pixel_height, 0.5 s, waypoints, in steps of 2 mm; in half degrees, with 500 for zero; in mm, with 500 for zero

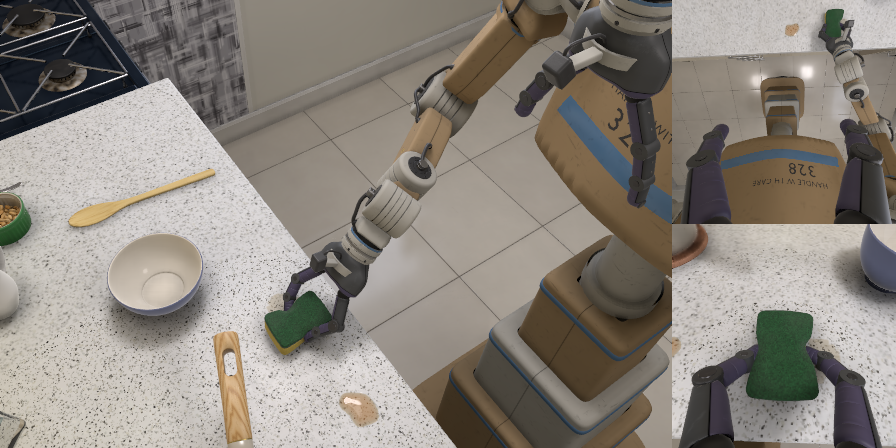R -49 876 495, -58 71 -40, -56 -1 83, 42, tips 0 -31 145, 0 28 147. L 245 438 445, 0 100 0, -56 0 83, 126, tips 0 75 146, 0 -74 147. Camera 1805, 1 79 62, 100 -1 0

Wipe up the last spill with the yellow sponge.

R325352463499463500485t500504499i500491498 L578146683500500500500
